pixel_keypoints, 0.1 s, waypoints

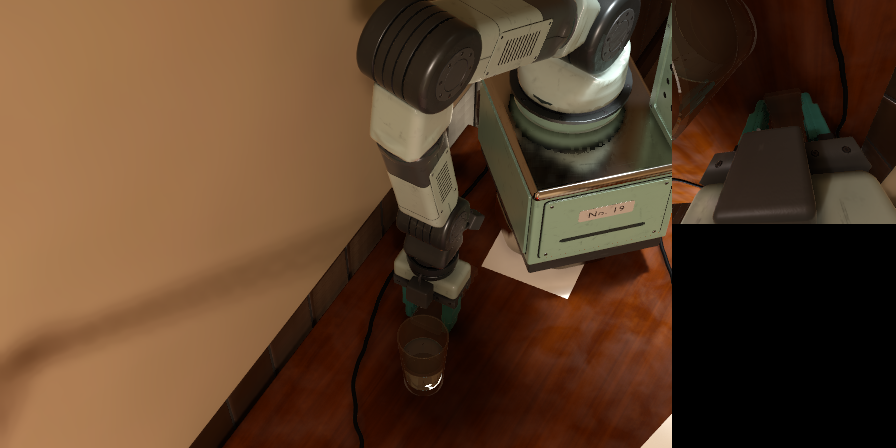R 136 127 1601, 6 62 79, -86 -37 35, 48. Camera 1371, -7 -61 -79

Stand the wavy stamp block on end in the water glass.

R572525484591613486555590484
